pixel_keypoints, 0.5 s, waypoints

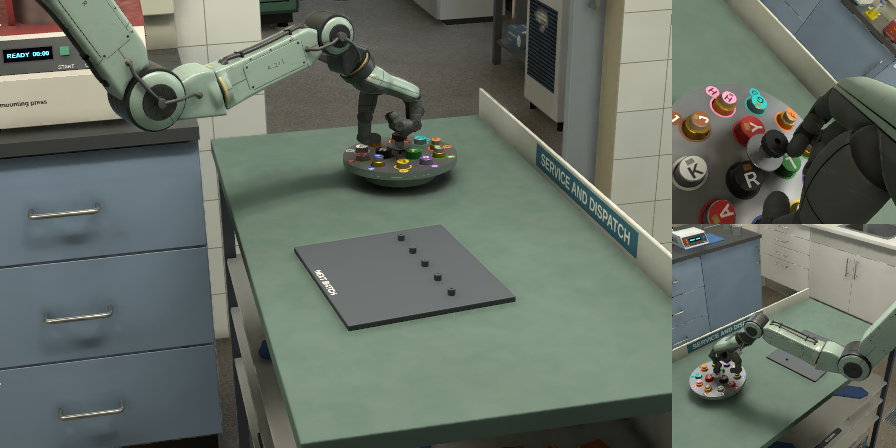R 101 -151 2059, 6 91 41, 88 -24 40, 23, tips 23 27 129, 22 87 131, 8 52 89, -13 48 80. Base. Camera 1640, -3 -92 -39

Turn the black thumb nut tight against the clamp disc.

R552271505545367505563360504t500500500i502489496m500500500r500500500 B500500502
